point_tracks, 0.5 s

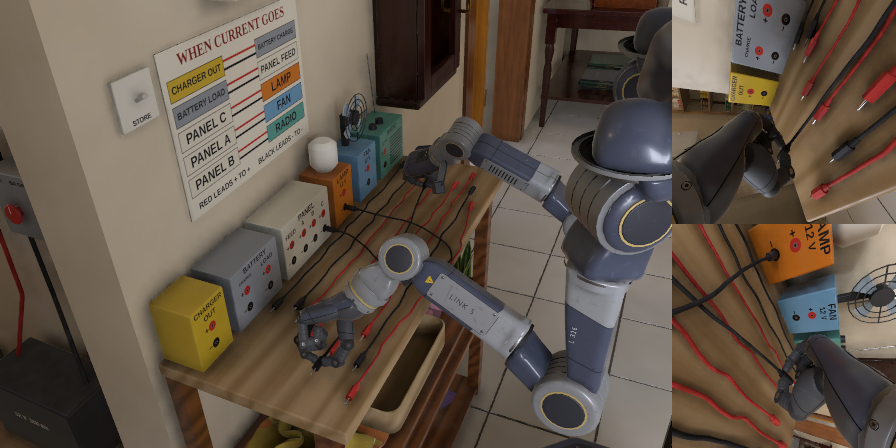R 216 -92 1492, 31 44 84, -89 -18 42, 1, tips 17 35 106, 18 57 108, 6 45 63, -10 43 56, -22 42 51. L -30 231 1004, -19 98 4, 88 18 -43, 1, tips 18 -35 106, 18 -57 107, 7 -45 63, -10 -42 56, -22 -42 51. Base. Camera 757, -7 -85 -52
0: (415.2, 158.4, 1.391)
1: (429.4, 185.5, 1.488)
2: (421.2, 184.1, 1.497)
3: (0.017, 0.035, 0.106)
4: (0.018, 0.057, 0.108)
5: (0.006, 0.045, 0.063)
6: (-0.010, 0.043, 0.056)
7: (-0.022, 0.042, 0.051)
10: (330.2, 293.8, 0.999)
11: (322.1, 368.4, 0.999)
12: (310.9, 364.8, 1.008)
13: (0.018, -0.035, 0.106)
14: (0.018, -0.057, 0.107)
15: (0.007, -0.045, 0.063)
16: (-0.010, -0.042, 0.056)
17: (-0.022, -0.042, 0.051)
base: (0.000, 0.000, 0.000)

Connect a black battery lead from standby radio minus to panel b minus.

0: (424.2, 158.9, 1.378)
1: (438.8, 184.0, 1.476)
2: (430.8, 182.7, 1.485)
3: (0.019, 0.045, 0.101)
4: (0.020, 0.048, 0.103)
6: (-0.011, 0.043, 0.055)
10: (338.6, 293.8, 0.992)
11: (328.6, 369.5, 0.987)
12: (317.6, 365.9, 0.995)
13: (0.019, -0.043, 0.101)
14: (0.020, -0.049, 0.103)
16: (-0.010, -0.044, 0.055)
